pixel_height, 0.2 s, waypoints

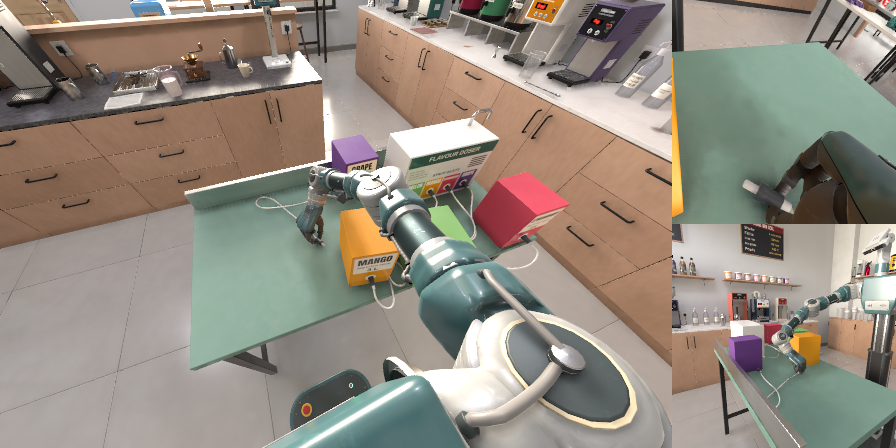R -71 677 448, 17 98 -11, -68 4 -74, 2, tips 15 34 123, 16 59 124, 7 44 65, -10 41 57, -22 41 52. Base. Camera 690, 0 80 61, 100 0 0

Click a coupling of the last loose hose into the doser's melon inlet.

R316239012501483500498t501511496i502490496m500501498r500500500l500500499 B500500500
